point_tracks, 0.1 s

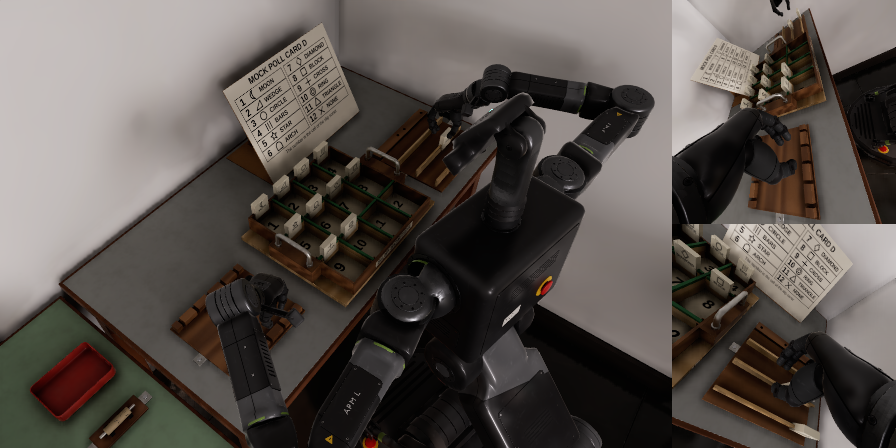R 296 -257 1524, 0 64 77, -80 -46 38, 28, tips 15 26 125, 23 68 125, 7 68 126, -10 40 66, -21 39 60. L -129 183 1126, -1 63 77, -28 74 -61, 30, tips 15 -25 124, 24 -70 125, 7 -69 125, -10 -41 66, -22 -39 60. Base. Camera 1150, 1 -64 -77
0: (449.0, 94.9, 1.432)
1: (449.4, 133.7, 1.515)
2: (434.4, 126.9, 1.533)
3: (0.015, 0.026, 0.125)
4: (0.023, 0.068, 0.125)
5: (0.007, 0.068, 0.126)
6: (-0.010, 0.040, 0.066)
7: (-0.021, 0.039, 0.060)
10: (267.0, 280.0, 1.033)
11: (267.9, 322.9, 1.111)
12: (276.3, 302.4, 1.141)
13: (0.015, -0.025, 0.124)
14: (0.024, -0.070, 0.125)
15: (0.007, -0.069, 0.125)
16: (-0.010, -0.041, 0.066)
17: (-0.022, -0.039, 0.060)
base: (0.000, 0.000, 0.000)

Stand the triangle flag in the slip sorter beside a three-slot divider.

0: (464.5, 86.7, 1.455)
1: (464.2, 125.4, 1.538)
2: (449.3, 118.8, 1.556)
5: (0.007, 0.069, 0.126)
10: (267.1, 280.0, 1.033)
11: (267.8, 323.0, 1.110)
12: (276.3, 302.3, 1.141)
13: (0.015, -0.024, 0.124)
15: (0.006, -0.069, 0.125)
16: (-0.010, -0.040, 0.065)
17: (-0.021, -0.039, 0.060)
